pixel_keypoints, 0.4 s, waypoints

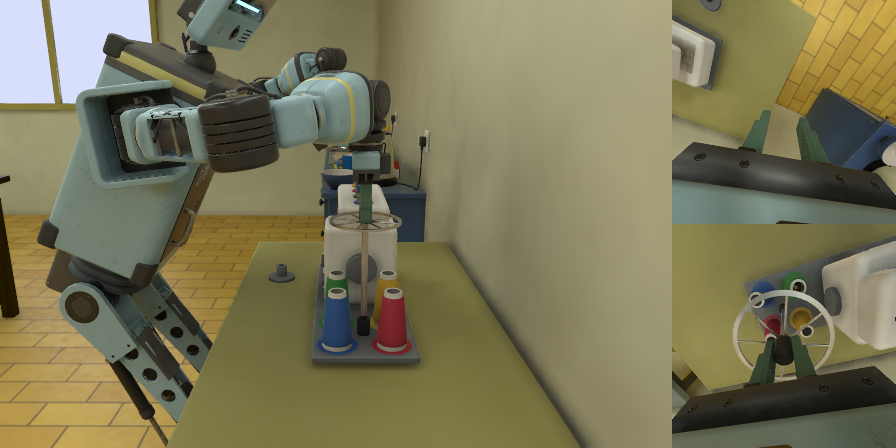R 56 -19 1012, 2 96 27, 4 -27 96, 23. L -15 -277 1627, -1 96 27, -22 -26 94, 38. Base. Camera 517, 0 -96 -27

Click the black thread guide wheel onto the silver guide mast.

R530391500529489511528484489 L495301499493360499497363499 B500500500
